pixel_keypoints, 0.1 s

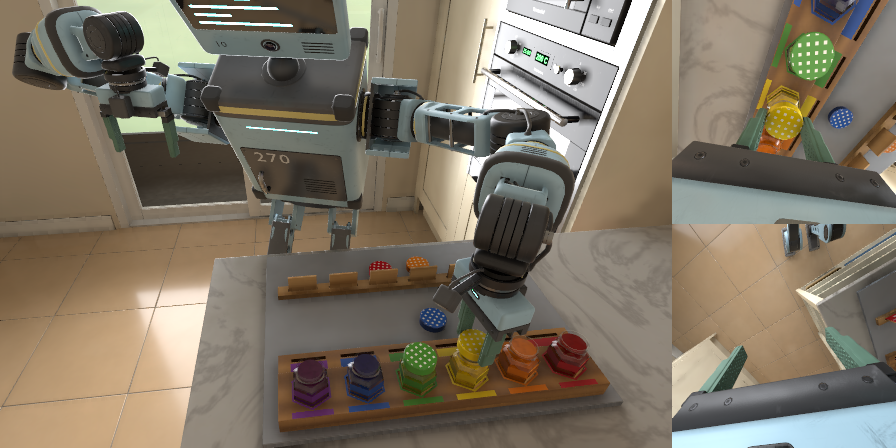R -381 -154 825, 0 82 58, 98 11 -16, 110. L 206 175 607, 0 82 58, -29 -55 78, 47. Base. Camera 608, 0 -82 -58

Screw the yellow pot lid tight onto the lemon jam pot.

R294295500 L653595512625660505646706518 B500500500
